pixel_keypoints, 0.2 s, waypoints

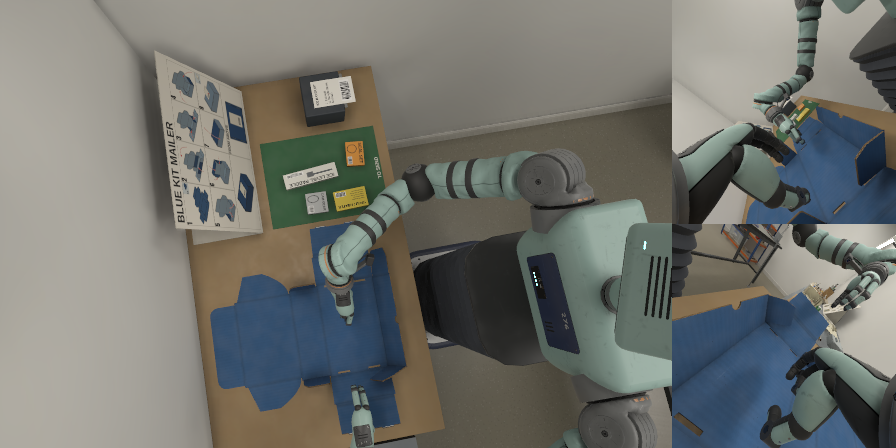R 24 206 1133, -2 19 98, 11 98 -18, 24, tips 13 14 90, 13 65 91, 5 36 62. L 54 400 993, -6 -17 98, 15 97 17, 46, tips 13 -10 105, 17 -69 106, 3 -68 105. Base. Camera 1209, 2 -16 -99

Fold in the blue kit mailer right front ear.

R516601489513592491513623487t500499500i500501500m500500500 L524774523519745519516714522t501492499i500505500m500502499 B500500500
